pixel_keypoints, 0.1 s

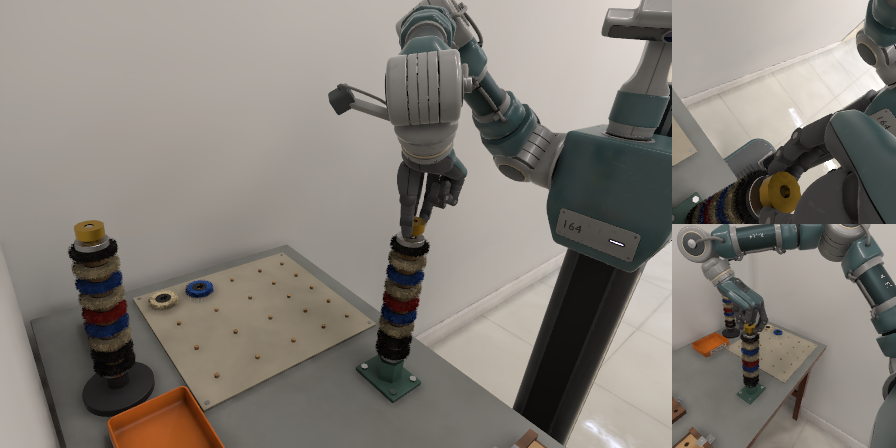R 109 -1 606, -8 90 43, 46 -35 82, 24, tips 16 26 124, 24 65 125, 6 67 125, -10 43 56, -22 42 51. Base. Camera 535, 8 -90 -43

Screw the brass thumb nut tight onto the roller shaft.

R590372499568500515583493483t502516496i499493498m500493497r500500500l501499501 B500500500
